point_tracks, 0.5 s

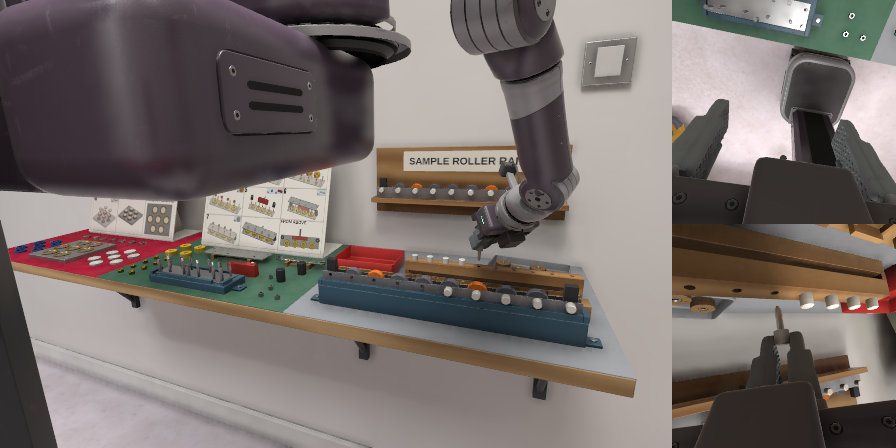R 292 34 763, -11 42 90, -98 8 -16, 12. L -304 -144 701, 4 97 24, 91 6 -40, 94. Base. Camera 326, -4 -97 -24
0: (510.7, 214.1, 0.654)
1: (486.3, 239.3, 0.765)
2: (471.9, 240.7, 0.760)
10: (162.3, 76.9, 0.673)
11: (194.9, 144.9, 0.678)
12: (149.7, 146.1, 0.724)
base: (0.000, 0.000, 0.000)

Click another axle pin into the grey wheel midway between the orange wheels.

0: (498.0, 203.0, 0.608)
1: (475.4, 236.9, 0.714)
2: (465.2, 232.7, 0.717)
10: (162.0, 76.8, 0.672)
11: (194.8, 144.8, 0.678)
12: (149.5, 146.0, 0.724)
